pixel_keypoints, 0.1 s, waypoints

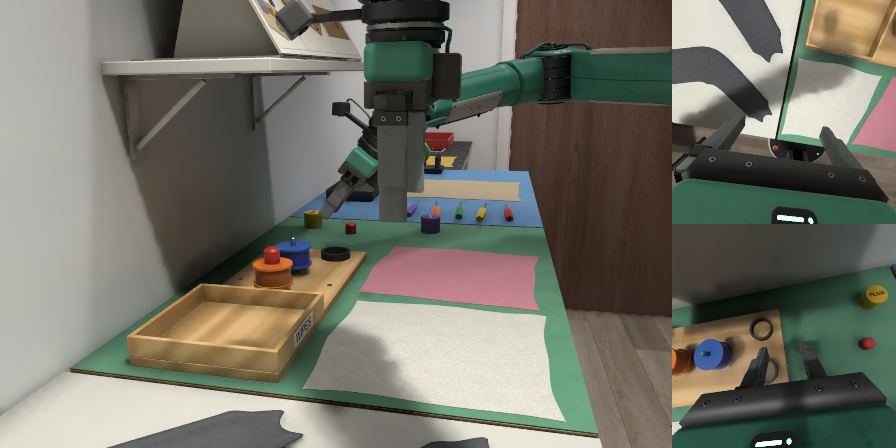R -8 -28 1043, -57 75 34, 26 -23 94, 46. L 58 -28 516, 2 97 24, 24 -24 94, 110. Base. Camera 313, -2 -97 -24

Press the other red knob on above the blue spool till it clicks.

R545392567502474567510462563 L566232498575430498554473498 B500501500
